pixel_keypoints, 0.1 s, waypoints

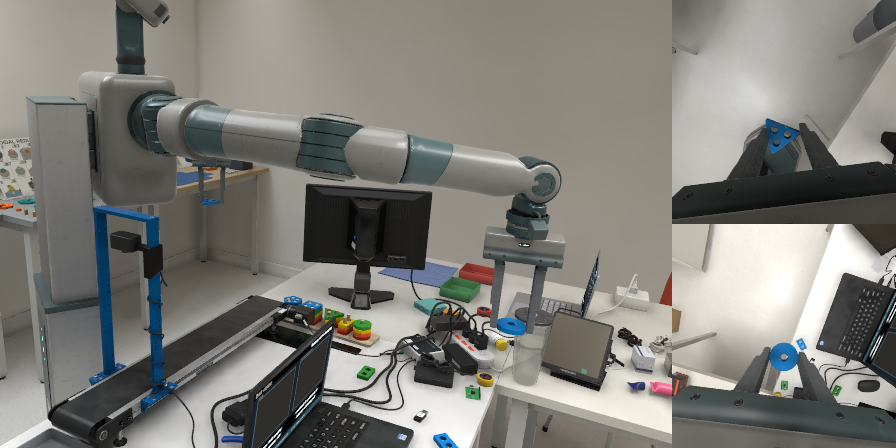R 314 175 988, -5 96 26, -96 -12 25, 50. L -437 -87 1949, -6 96 26, 99 1 17, 57. Base. Camera 732, 5 -96 -26

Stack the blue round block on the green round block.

R684550500692650501656641499 L398433436408486437388486438 B500499500
